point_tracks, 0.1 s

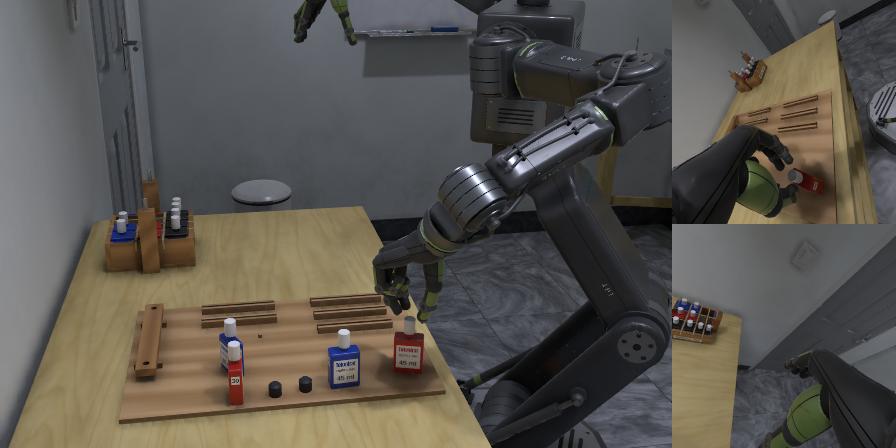R -22 -380 1557, 0 93 37, -93 -13 33, 96, tips 15 -12 123, 21 106 124, 4 106 125, -13 107 122, -28 104 102. L 105 117 1059, 1 93 37, 67 27 -69, 24, tips 15 -27 124, 24 -67 125, 6 -66 125, -10 -40 66, -22 -39 60. Base. Camera 611, 0 -93 -37
0: (323.9, -24.4, 1.512)
1: (351.0, 38.6, 1.537)
2: (298.3, 35.8, 1.576)
3: (0.015, -0.012, 0.123)
4: (0.021, 0.106, 0.124)
5: (0.004, 0.106, 0.125)
6: (-0.013, 0.107, 0.122)
7: (-0.028, 0.104, 0.102)
10: (413.2, 227.2, 1.015)
11: (422.7, 312.7, 1.044)
12: (399.2, 301.6, 1.075)
13: (0.015, -0.027, 0.124)
14: (0.024, -0.067, 0.125)
15: (0.006, -0.066, 0.125)
16: (-0.010, -0.040, 0.066)
17: (-0.022, -0.039, 0.060)
base: (0.000, 0.000, 0.000)

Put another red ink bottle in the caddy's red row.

0: (323.9, -24.4, 1.512)
1: (351.1, 38.5, 1.537)
2: (298.4, 35.8, 1.576)
10: (411.9, 237.0, 1.020)
11: (421.1, 321.5, 1.050)
12: (398.2, 310.0, 1.081)
17: (-0.021, -0.039, 0.059)
